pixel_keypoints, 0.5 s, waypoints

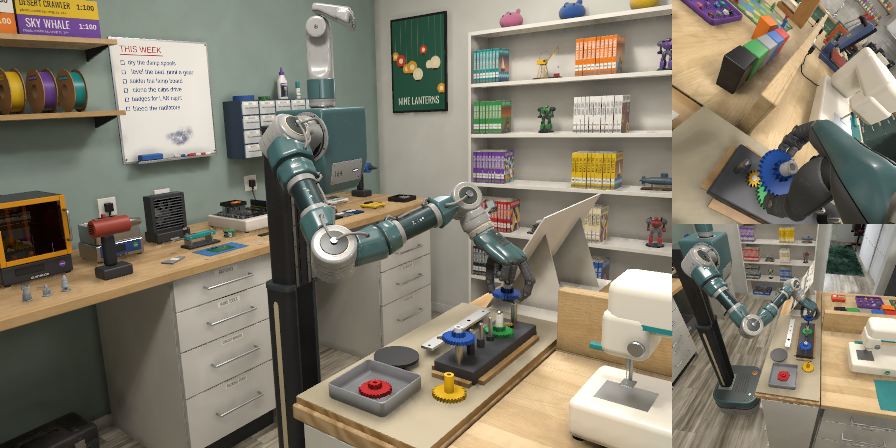R 379 148 1250, 4 98 21, 74 11 -66, 56, tips 15 10 124, 23 81 125, 7 82 125, -10 42 57, -21 40 52. Base. Camera 550, -5 -98 -20

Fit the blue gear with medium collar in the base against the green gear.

R654541456640617454667626461t501514499i499492500m500493499r500502499l500501499 B500500500
